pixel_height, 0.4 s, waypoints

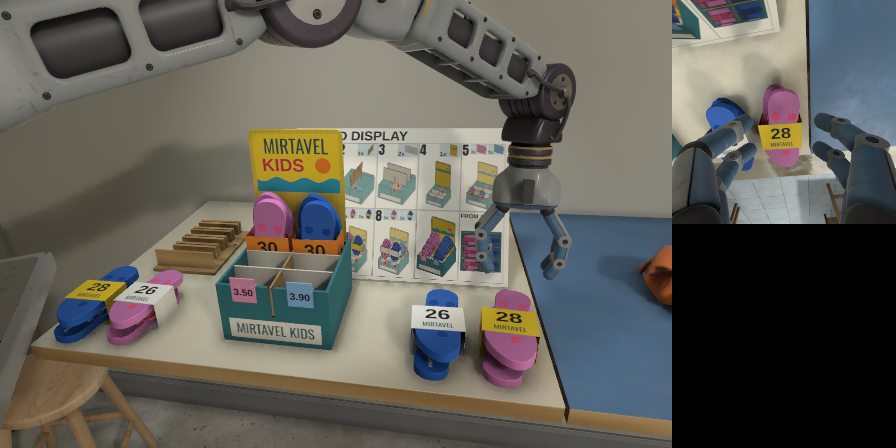R 262 358 632, -5 99 -16, 95 0 -31, 67, tips 19 -42 147, 18 42 146, -18 42 146, -18 -42 146. Base. Camera 475, -2 41 91, 100 4 0

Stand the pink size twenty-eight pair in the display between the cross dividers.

R511300048500500500501t500500500i500500500m500500500r500500500
